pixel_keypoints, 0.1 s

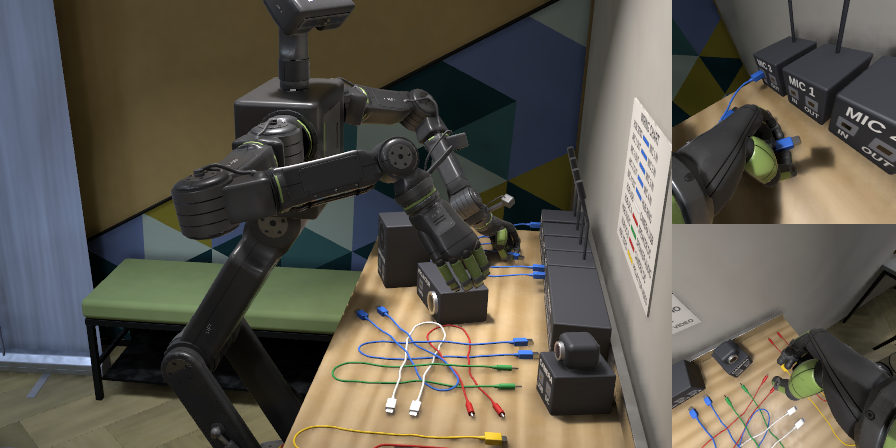R 220 73 1252, 38 65 65, 42 51 -75, 19, tips 15 30 125, 21 64 125, 4 64 125, -12 65 122, -27 67 109. L 467 93 2037, 37 92 10, -56 30 -77, 10, tips 18 -29 106, 17 -64 108, 6 -43 75, -10 -40 66, -22 -39 60. Base. Camera 794, 0 -94 -35

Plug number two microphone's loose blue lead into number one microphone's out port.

R613493500627555501642577499t500500500i500500500m500500500r500501500l500500500 L661489500675555502678550499t500498500i501505500m499500500r500500500l501500500
